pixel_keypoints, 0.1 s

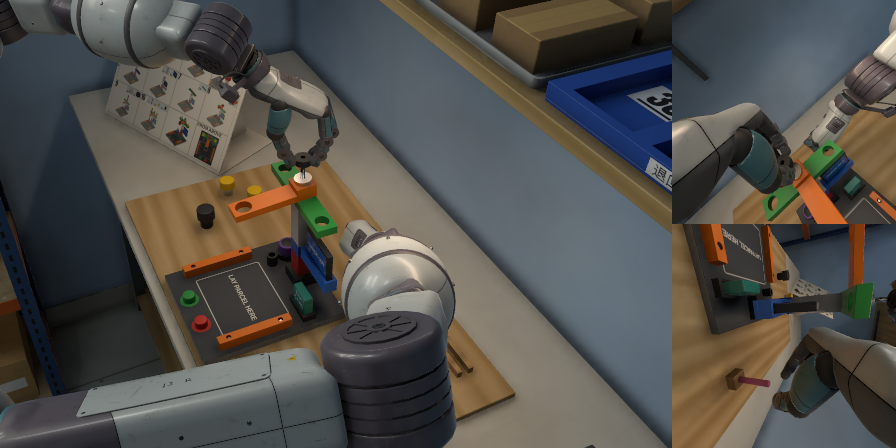R 98 53 1371, 52 15 84, -70 -49 52, 13, tips 22 34 154, 23 81 154, 8 54 93. L -56 -117 1262, 2 75 66, -98 15 -14, 21, tips 21 -36 153, 30 -76 155, 6 -78 155. Base. Camera 1057, 3 -76 -65

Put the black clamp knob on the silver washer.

R520529500559549499544534501t500499499i500500500m500500500 L463311503459402504474399502t500487496i500507498m500506498 B500500500
